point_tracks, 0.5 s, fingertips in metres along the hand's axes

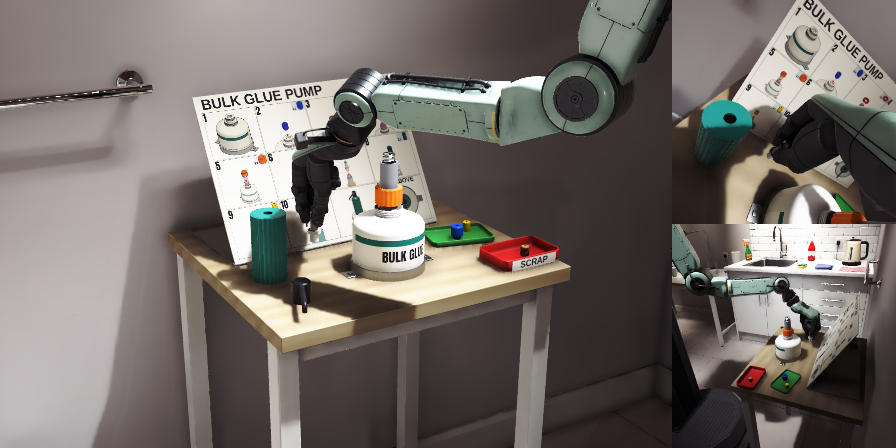R -36 -17 1578, -1 92 39, -45 -35 82, 2, tips 20 44 148, 31 65 150, 8 67 150, -13 52 68. Camera 607, -1 -94 -34
0: (313.8, 145.1, 1.531)
1: (316.4, 215.2, 1.569)
2: (310.6, 210.6, 1.587)
3 thumb: (0.020, 0.044, 0.148)
4 index: (0.031, 0.065, 0.150)
5 middle: (0.008, 0.067, 0.150)
6 ring: (-0.013, 0.052, 0.068)

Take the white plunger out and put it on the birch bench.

0: (314.3, 167.0, 1.543)
1: (316.0, 235.9, 1.582)
2: (311.5, 231.5, 1.599)
3 thumb: (0.021, 0.055, 0.146)
4 index: (0.029, 0.059, 0.148)
5 middle: (0.008, 0.061, 0.147)
